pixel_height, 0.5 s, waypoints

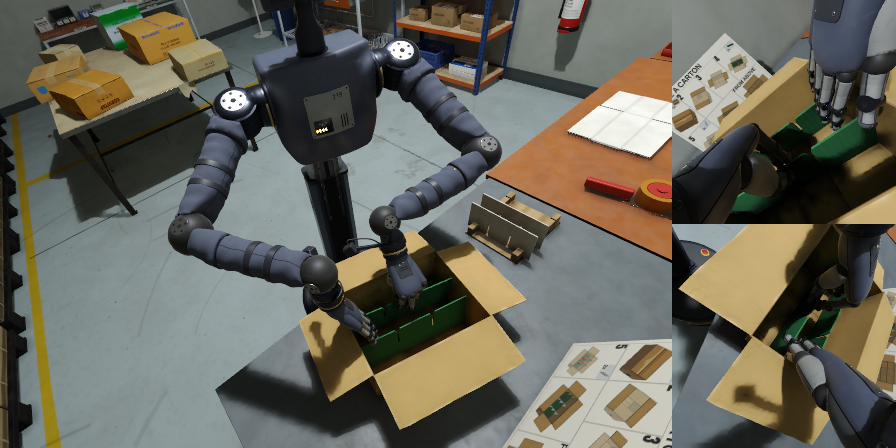R -120 733 362, -47 84 -26, 82 53 24, 30, tips 56 104 75, 26 143 97, 5 153 102, -17 145 98, -40 123 85. L 52 765 449, -1 100 0, -37 -1 93, 0, tips 14 -37 124, 23 -50 125, 6 -50 125, -10 -43 56, -22 -42 50. Base. Camera 862, -11 71 70, 99 15 0

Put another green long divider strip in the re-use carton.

R331334128t499500500i500500500m500500500l500500501 L401304095502499501501t500484495i498508497m499508496r500500500l500500500 B500500500
